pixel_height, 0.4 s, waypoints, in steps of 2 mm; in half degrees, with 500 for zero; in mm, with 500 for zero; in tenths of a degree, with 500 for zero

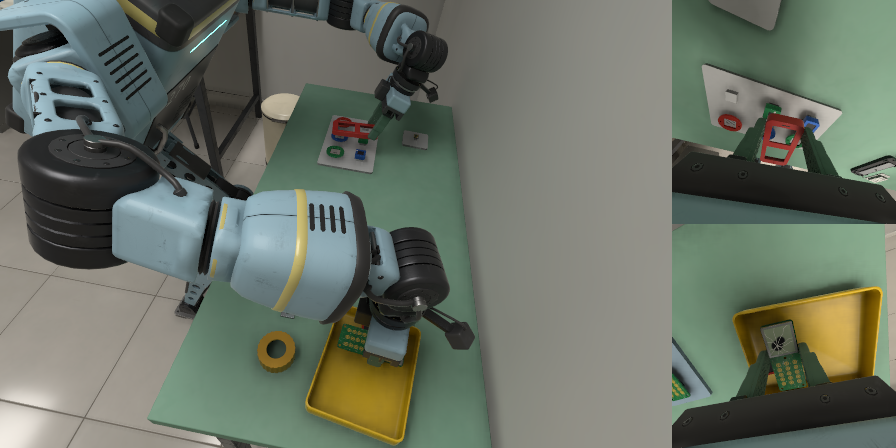R 110 515 216, 1 100 2, -27 2 -96, 41. L 136 483 758, -37 93 3, -6 1 -100, 50. Base. Camera 1313, 6 75 66, 100 -9 0

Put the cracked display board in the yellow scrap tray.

R372368400498500500497 L372127415500500500495 B500500500
